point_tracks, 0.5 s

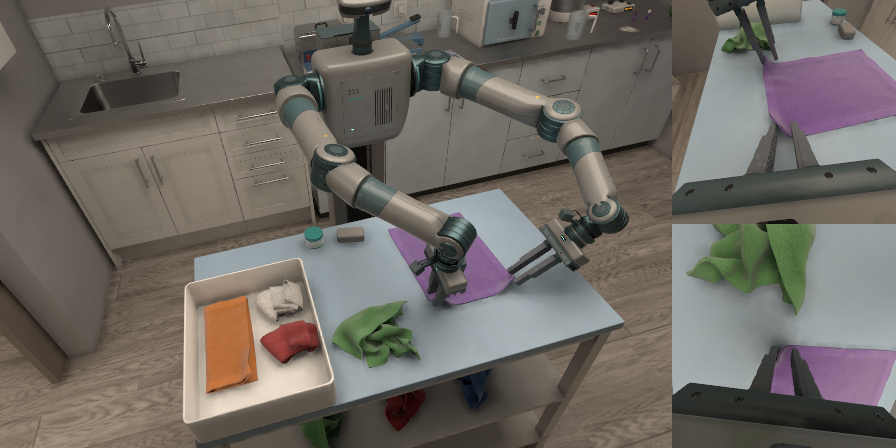R 256 185 1105, 2 61 80, -27 -76 59, 26. L 479 136 1140, -66 60 45, -17 -70 69, 26. Base. Camera 1761, -7 -75 -66
0: (442.5, 270.9, 1.010)
1: (437.8, 302.7, 1.092)
2: (430.7, 287.4, 1.119)
10: (555.2, 248.1, 1.086)
11: (511.2, 267.6, 1.156)
12: (519.1, 281.1, 1.124)
base: (0.000, 0.000, 0.000)

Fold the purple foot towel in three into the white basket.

0: (441.8, 246.8, 0.975)
1: (440.1, 287.0, 1.044)
2: (430.5, 269.1, 1.082)
10: (556.1, 224.1, 1.037)
11: (514.5, 249.1, 1.117)
12: (526.2, 265.2, 1.077)
